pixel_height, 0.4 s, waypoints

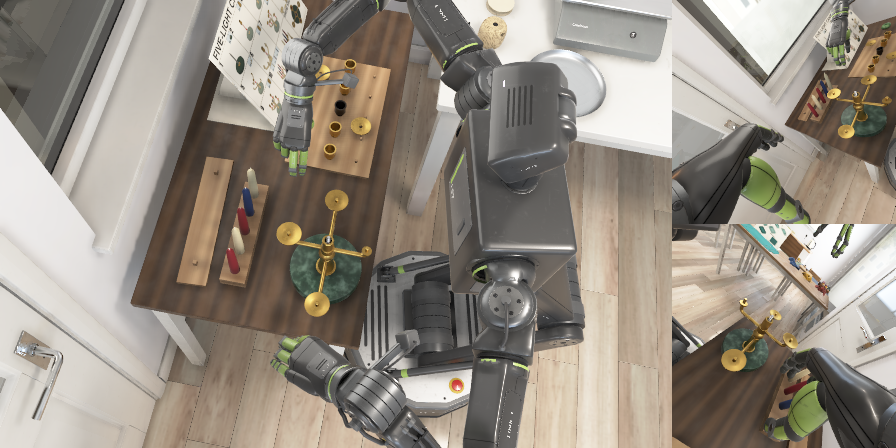R -18 1220 708, -1 100 -2, -13 -2 -99, 67, tips 14 6 124, 24 88 126, 6 88 125, -10 41 65, -22 39 58. L 23 1048 209, 0 100 0, 76 0 -65, 96, tips 15 12 123, 21 -106 124, 4 -106 125, -13 -107 122, -28 -104 102. Base. Camera 1448, 4 91 41, 100 -5 0

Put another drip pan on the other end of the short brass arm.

R308117166501506500501i500500500m500500500r500499501l501500502 L318367400500500500500 B500500500
